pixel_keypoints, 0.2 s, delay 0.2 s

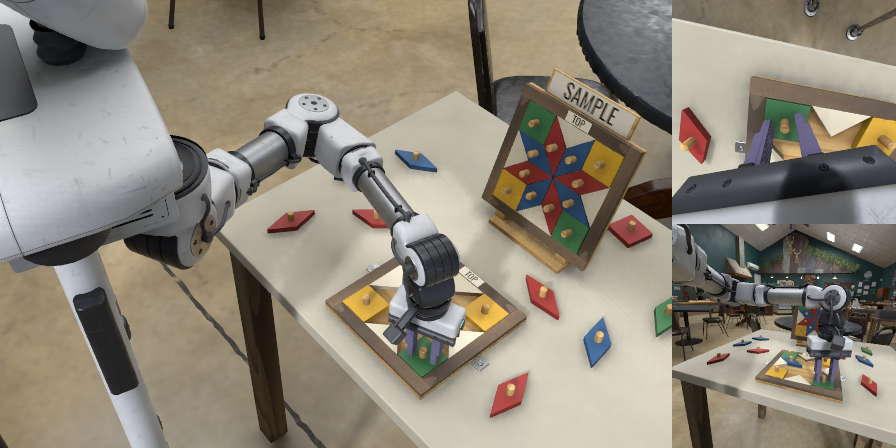R 144 209 1313, 2 70 71, -88 -32 34, 30. Base. Camera 1921, -2 -70 -71

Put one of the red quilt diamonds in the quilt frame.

R589602491600680492571664492 B500500500
